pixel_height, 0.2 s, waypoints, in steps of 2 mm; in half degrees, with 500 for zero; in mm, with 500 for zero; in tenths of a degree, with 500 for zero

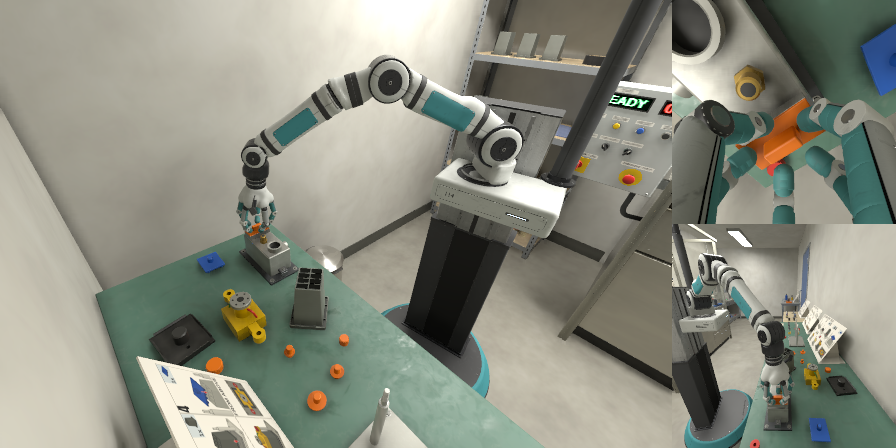R -242 585 834, -10 99 1, -68 -8 73, 37, tips 0 -27 146, 29 -9 147, 16 22 147, -15 21 146, -30 -10 147. Base. Camera 1559, 2 57 82, 100 -4 0

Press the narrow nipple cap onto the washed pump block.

R255224487t500500500i497501500m500500500r499501500l503501500 B500500500
